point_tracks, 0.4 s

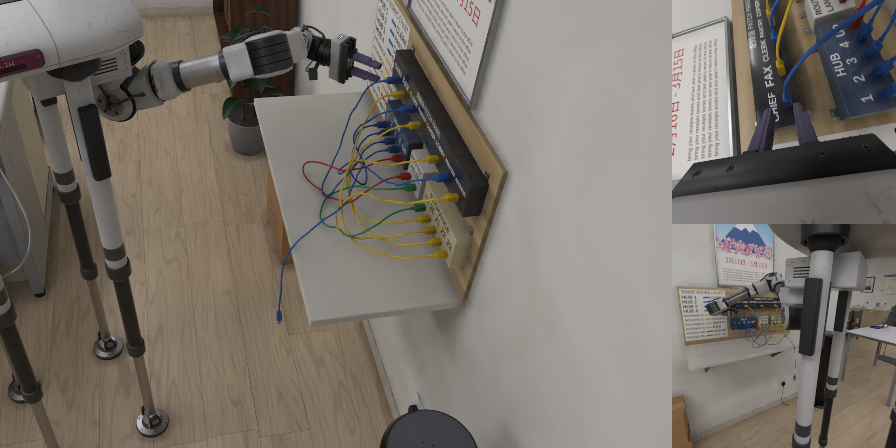R 98 -381 1752, 85 41 -33, -8 71 70, 27. Base. Camera 1988, 8 -72 -69
0: (333.5, 54.6, 1.791)
1: (375.3, 62.5, 1.736)
2: (373.1, 78.7, 1.768)
base: (0.000, 0.000, 0.000)

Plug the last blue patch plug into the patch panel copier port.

0: (310.5, 43.2, 1.758)
1: (356.7, 46.6, 1.719)
2: (354.8, 63.2, 1.752)
